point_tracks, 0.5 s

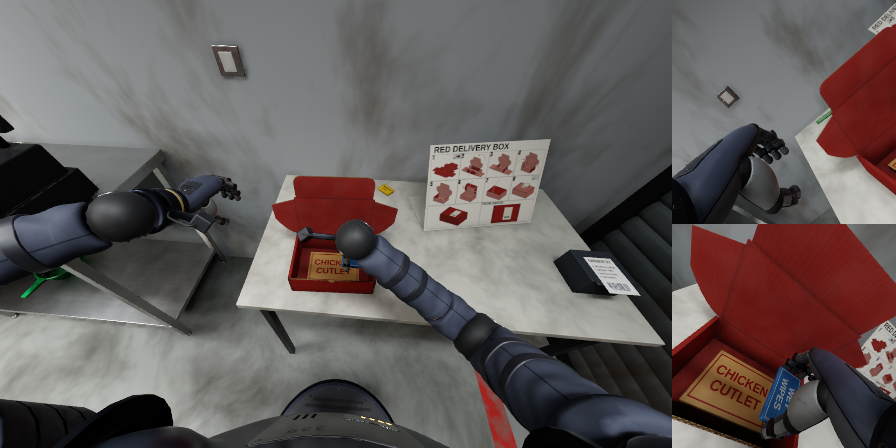R 35 78 623, 0 66 75, 14 -74 66, 81, tips 15 -1 126, 21 96 126, 4 96 126, -13 96 121, -28 94 107. L -253 -38 534, 8 34 94, -20 93 -32, 47, tips 15 -16 124, 21 -78 126, 4 -78 125, -12 -78 122, -28 -80 109. Base. Camera 647, 0 -66 -75
0: (349.8, 222.5, 0.533)
1: (345.8, 267.0, 0.590)
2: (349.5, 236.9, 0.656)
3: (0.015, -0.001, 0.126)
4: (0.021, 0.096, 0.126)
5: (0.004, 0.096, 0.126)
6: (-0.013, 0.096, 0.121)
7: (-0.028, 0.094, 0.107)
10: (195.7, 181.0, 0.422)
11: (223.8, 220.0, 0.523)
12: (233.7, 194.6, 0.545)
13: (0.015, -0.016, 0.124)
14: (0.021, -0.078, 0.126)
15: (0.004, -0.078, 0.125)
16: (-0.012, -0.078, 0.122)
17: (-0.028, -0.080, 0.109)
base: (0.000, 0.000, 0.000)

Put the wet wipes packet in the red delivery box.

0: (308.1, 223.2, 0.546)
1: (309.8, 264.4, 0.607)
2: (313.5, 238.9, 0.664)
3: (0.014, 0.008, 0.127)
4: (0.021, 0.093, 0.127)
5: (0.004, 0.094, 0.126)
6: (-0.012, 0.092, 0.122)
7: (-0.028, 0.095, 0.107)
10: (195.5, 180.9, 0.422)
11: (223.7, 220.0, 0.523)
12: (233.6, 194.5, 0.545)
16: (-0.012, -0.079, 0.122)
